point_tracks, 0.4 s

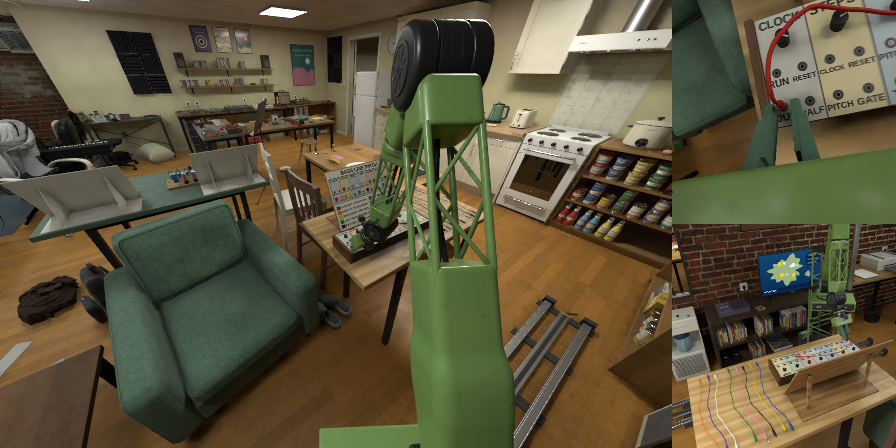R 78 100 961, -31 39 87, 85 -30 44, 18. Base. Head -2 35. Camera 1493, 0 -82 -57
0: (364.8, 236.8, 0.857)
1: (349.4, 247.9, 0.953)
2: (356.7, 244.8, 0.969)
base: (0.000, 0.000, 0.000)
head: (-0.033, 0.606)

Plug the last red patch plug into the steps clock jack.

0: (369.2, 232.8, 0.822)
1: (352.8, 245.3, 0.917)
2: (361.0, 241.7, 0.935)
head: (-0.035, 0.606)
